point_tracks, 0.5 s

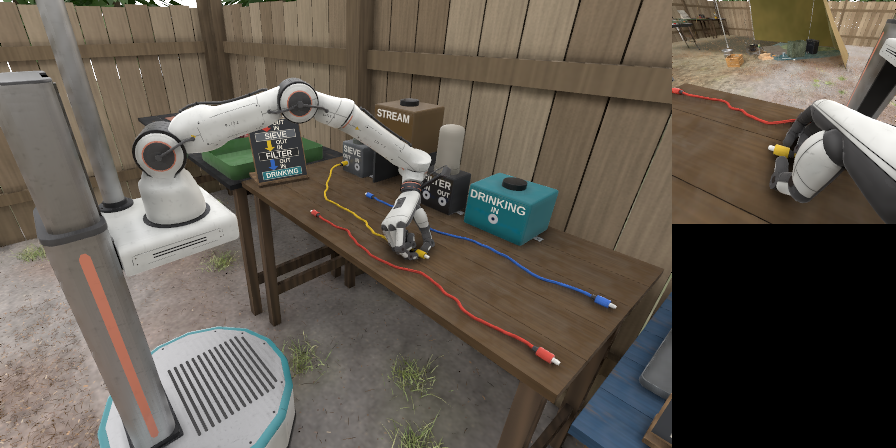R 240 95 1041, 35 94 4, -77 31 -56, 9, tips 25 45 153, 25 88 155, 9 62 104, -14 57 92, -30 56 84. Base. Camera 579, -1 -88 -48
0: (404.9, 217.0, 1.036)
1: (422.4, 254.6, 1.049)
2: (416.0, 258.2, 1.033)
3: (0.025, 0.045, 0.153)
4: (0.025, 0.088, 0.155)
5: (0.009, 0.062, 0.104)
6: (-0.014, 0.057, 0.092)
7: (-0.030, 0.056, 0.084)
base: (0.000, 0.000, 0.000)

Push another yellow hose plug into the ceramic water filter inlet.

0: (404.6, 217.9, 1.037)
1: (421.2, 255.9, 1.049)
2: (416.4, 258.6, 1.037)
3: (0.024, 0.049, 0.155)
4: (0.025, 0.082, 0.157)
5: (0.009, 0.062, 0.105)
6: (-0.014, 0.058, 0.094)
7: (-0.030, 0.055, 0.085)
